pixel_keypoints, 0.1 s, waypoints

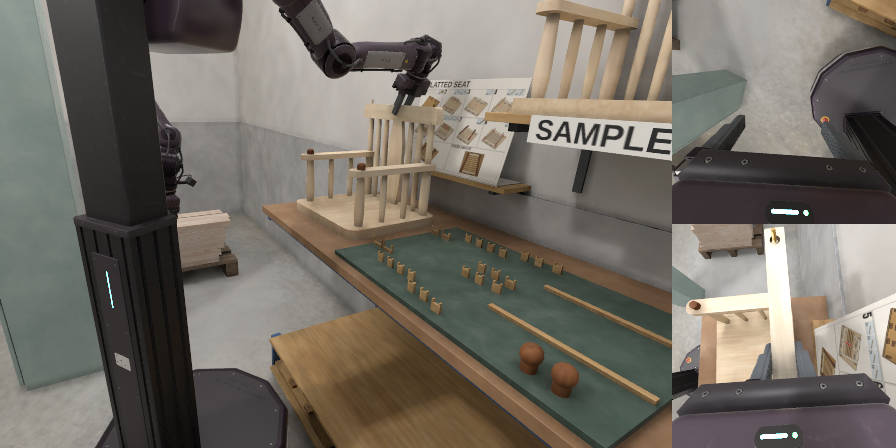R 214 -380 1265, -29 68 68, 86 -14 50, 28. L -543 10 1175, -24 89 40, 71 44 -55, 110. Base. Camera 1162, 3 -95 -32

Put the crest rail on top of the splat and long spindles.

R577281499555330496570330502 L329451500336517500318490500 B500500500
